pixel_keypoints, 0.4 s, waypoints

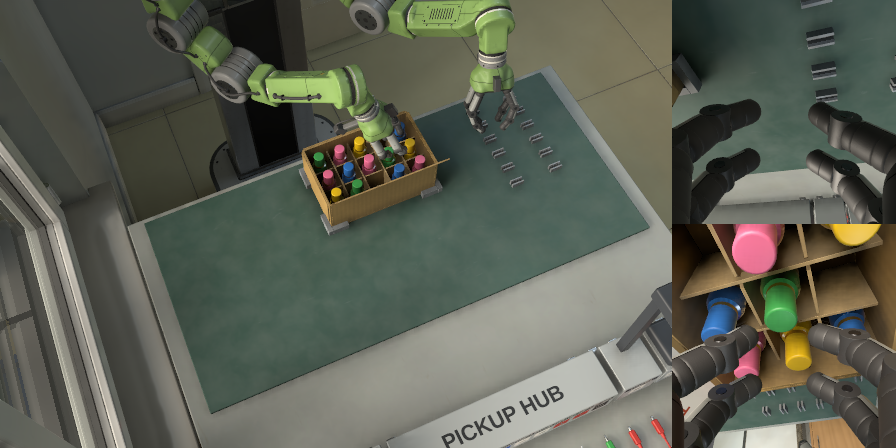R 132 -187 1790, 43 36 83, -14 -88 46, 31, tips 19 -23 146, 18 23 147, -18 23 147, -18 -24 147. L 353 -233 1791, 10 78 62, 99 -15 3, 29, tips 18 23 146, 18 -23 147, -18 -24 147, -18 24 147. Base. Camera 1647, -4 -47 -88

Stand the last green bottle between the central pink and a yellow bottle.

R478371476503419478500395477t500500500i500500500m500500500r500501500 L654276500664344500640349500t500501500i500500500m500500500r500500500
